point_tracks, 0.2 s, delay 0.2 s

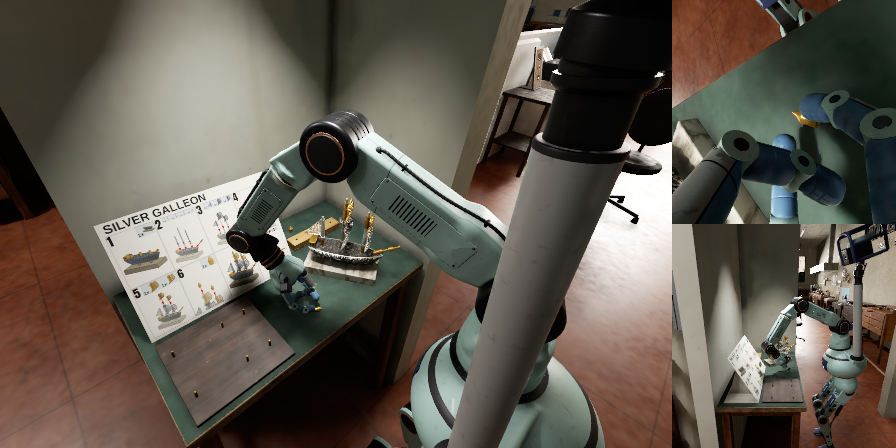R -53 199 848, 63 71 32, -74 41 54, 31, tips 0 29 103, 18 10 147, -18 11 147. Base. Camera 705, 5 -80 -60
0: (283.6, 268.8, 0.810)
1: (321.8, 296.3, 0.835)
2: (308.0, 301.9, 0.862)
3: (0.000, 0.029, 0.103)
4: (0.018, 0.010, 0.147)
5: (-0.018, 0.011, 0.147)
base: (0.000, 0.000, 0.000)

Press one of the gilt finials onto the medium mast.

0: (291.5, 260.4, 0.815)
1: (321.8, 297.3, 0.829)
2: (308.4, 298.4, 0.863)
5: (-0.018, 0.012, 0.147)
